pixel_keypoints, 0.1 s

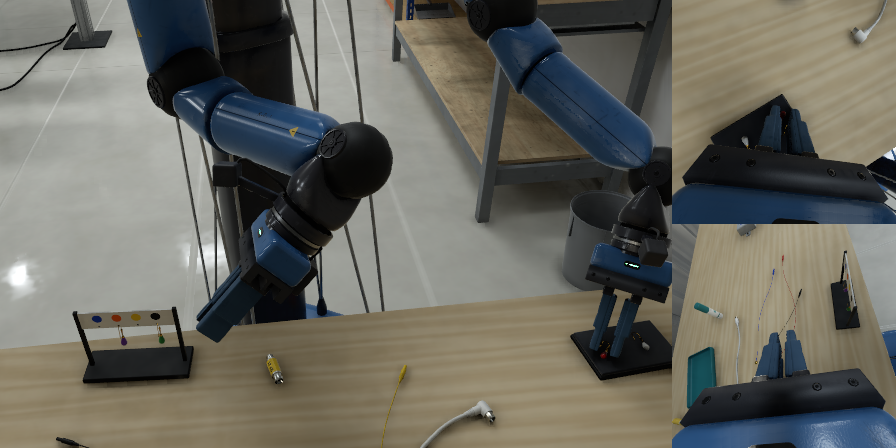R -128 102 666, -65 74 16, -18 -36 92, 10. L 352 155 828, -26 96 11, -87 -28 41, 14. Base. Camera 644, -1 -81 -59

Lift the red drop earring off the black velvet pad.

R451518500 L798544498755668499782683499
